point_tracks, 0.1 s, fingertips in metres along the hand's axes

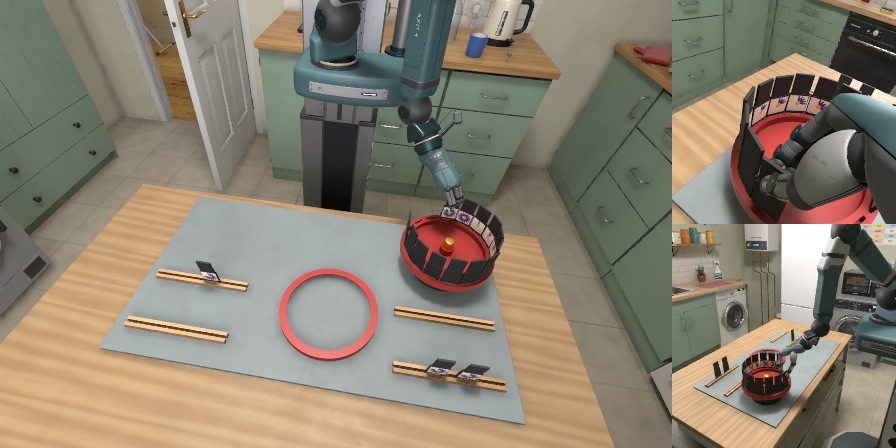R 289 -60 801, 43 60 67, 7 72 -69, 0, tips 16 39 124, 21 55 126, 4 52 125. Base. Camera 1479, 5 -69 -72
0: (443.2, 162.9, 0.720)
1: (452.3, 195.8, 0.807)
2: (454.9, 201.3, 0.794)
3 thumb: (0.016, 0.039, 0.124)
4 index: (0.021, 0.055, 0.126)
5 middle: (0.004, 0.052, 0.125)
base: (0.000, 0.000, 0.000)

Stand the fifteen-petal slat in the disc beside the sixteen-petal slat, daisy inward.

0: (443.1, 162.9, 0.720)
1: (452.5, 195.6, 0.808)
2: (455.3, 201.4, 0.793)
3 thumb: (0.016, 0.037, 0.125)
4 index: (0.021, 0.057, 0.126)
5 middle: (0.004, 0.054, 0.125)
